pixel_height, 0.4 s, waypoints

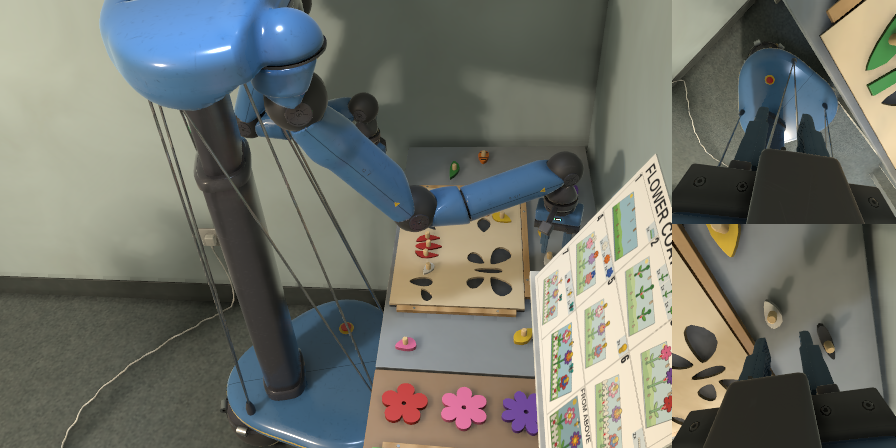R 359 1120 1133, -1 100 1, 93 1 -38, 35. L -45 1112 1444, 1 100 0, 54 0 -84, 35. Base. Camera 1185, -8 65 75, 99 13 0

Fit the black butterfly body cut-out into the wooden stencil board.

R577267053499475500500 L371179073500500500500 B500500500
